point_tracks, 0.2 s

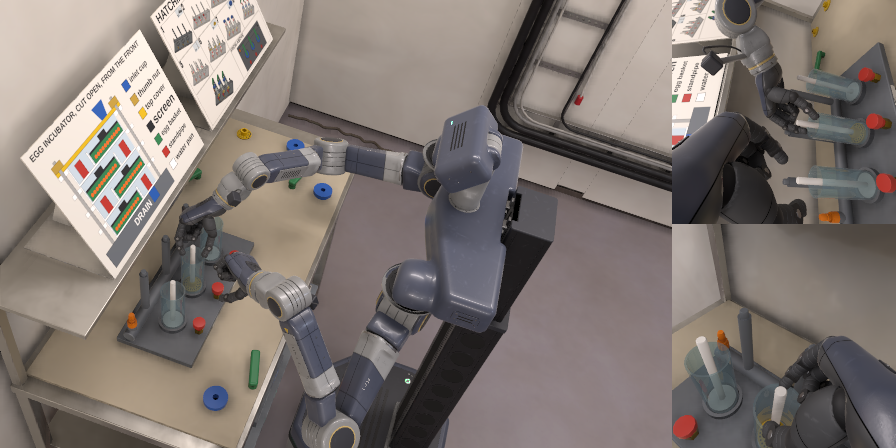R -335 64 1636, -14 93 33, -99 -11 -10, 21, tips 15 22 124, 15 72 126, 6 44 72, -10 40 64, -21 39 59. L -240 131 1482, -71 42 57, 13 87 -47, 25, tips 14 -19 124, 15 -75 126, 7 -44 74, -10 -40 66, -21 -39 60. Base. Camera 2344, 17 -64 -75
0: (196.7, 202.1, 1.596)
1: (201.7, 251.1, 1.638)
2: (183.9, 249.2, 1.634)
3: (0.015, 0.022, 0.124)
4: (0.015, 0.072, 0.126)
5: (0.006, 0.044, 0.072)
6: (-0.010, 0.040, 0.064)
7: (-0.021, 0.039, 0.059)
10: (258.8, 262.5, 1.414)
11: (223.2, 293.9, 1.471)
12: (222.0, 274.7, 1.493)
13: (0.014, -0.019, 0.124)
14: (0.015, -0.075, 0.126)
15: (0.007, -0.044, 0.074)
16: (-0.010, -0.040, 0.066)
17: (-0.021, -0.039, 0.060)
base: (0.000, 0.000, 0.000)

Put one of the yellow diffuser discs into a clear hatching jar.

0: (197.4, 200.9, 1.597)
1: (202.1, 250.0, 1.638)
2: (184.0, 247.8, 1.634)
3: (0.015, 0.021, 0.124)
4: (0.015, 0.073, 0.126)
5: (0.006, 0.044, 0.073)
6: (-0.010, 0.040, 0.066)
10: (258.7, 262.6, 1.414)
11: (223.0, 293.8, 1.471)
12: (221.8, 274.9, 1.492)
13: (0.015, -0.020, 0.124)
